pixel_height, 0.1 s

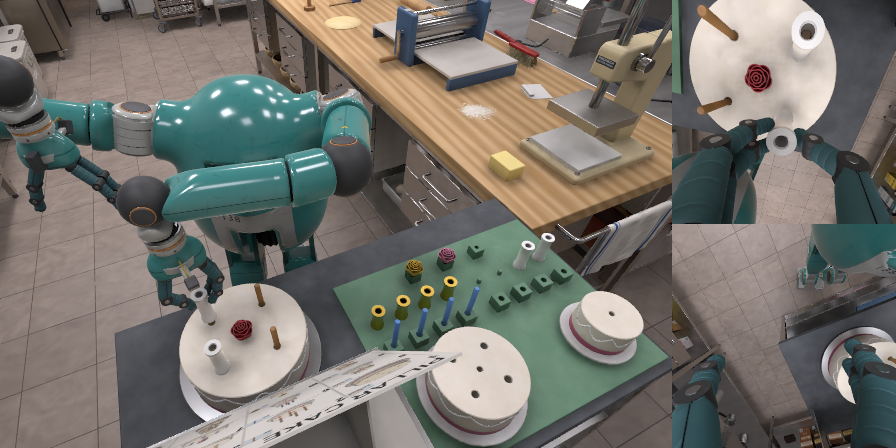R -490 489 558, 0 100 0, 100 0 8, 126, tips 0 -75 146, 12 74 147, -12 74 147. L -263 603 419, 6 100 0, -83 5 -55, 17, tips 0 17 146, 12 -18 147, -12 -15 146. Base. Camera 786, -2 71 71, 100 2 0

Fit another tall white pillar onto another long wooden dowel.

R079201297 L200302167500500500485t500489496i500510497m500508497
